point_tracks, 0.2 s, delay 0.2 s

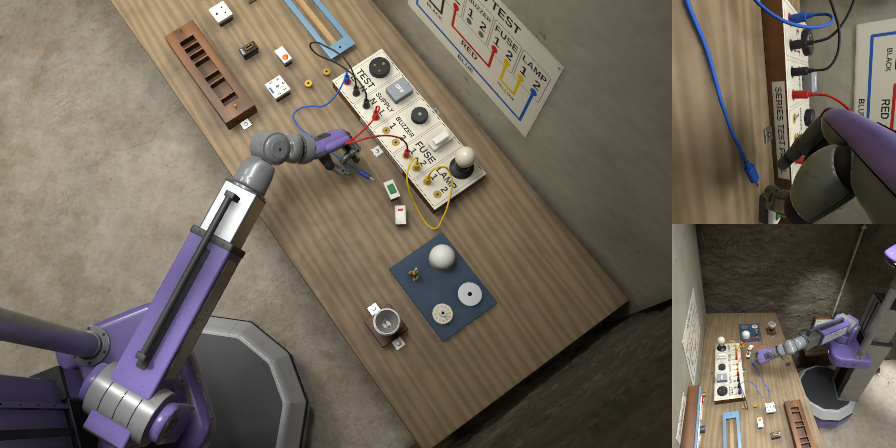R 34 -136 1432, 59 56 58, 55 -81 23, 5, tips 15 30 122, 15 65 123, 6 36 87, -9 32 78, -18 32 70. Base. Camera 1391, -6 -29 -96
0: (318.5, 129.5, 1.362)
1: (347.0, 167.8, 1.430)
2: (353.0, 159.1, 1.435)
3: (0.015, 0.030, 0.122)
4: (0.015, 0.065, 0.123)
5: (0.006, 0.036, 0.087)
6: (-0.009, 0.032, 0.078)
7: (-0.018, 0.032, 0.070)
base: (0.000, 0.000, 0.000)

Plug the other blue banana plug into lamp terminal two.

0: (330.5, 132.4, 1.375)
1: (358.2, 170.3, 1.443)
2: (364.1, 161.7, 1.448)
4: (0.015, 0.064, 0.123)
5: (0.006, 0.036, 0.086)
6: (-0.009, 0.031, 0.077)
